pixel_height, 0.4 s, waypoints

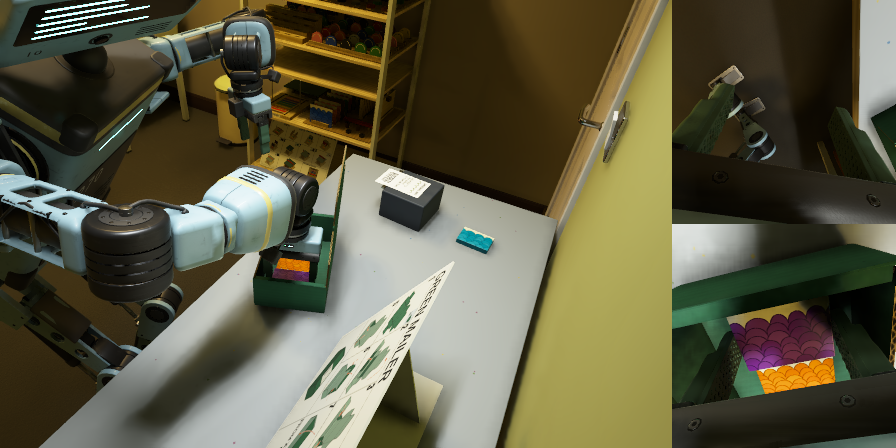R -42 673 679, 0 100 1, -100 0 10, 73. L -153 564 1020, 9 100 -1, 62 -6 -78, 80. Base. Camera 705, 4 62 79, 100 -7 0

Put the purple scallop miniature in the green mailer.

R290283018500500500510 L254140141 B500500500
